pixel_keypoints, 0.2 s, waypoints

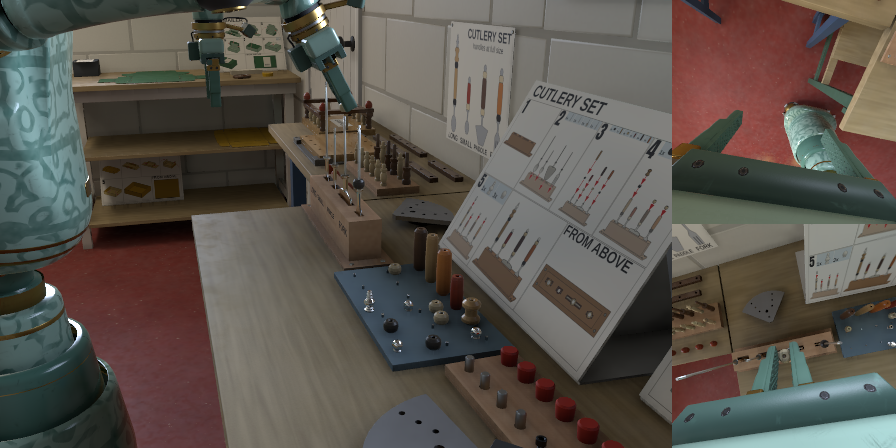R 16 -195 1074, 45 80 39, 24 32 -92, 17. L -258 -268 1421, 1 94 33, 24 32 -92, 110. Base. Camera 402, -1 -94 -33

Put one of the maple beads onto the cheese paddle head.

R475217501508316494511320508 B500500500
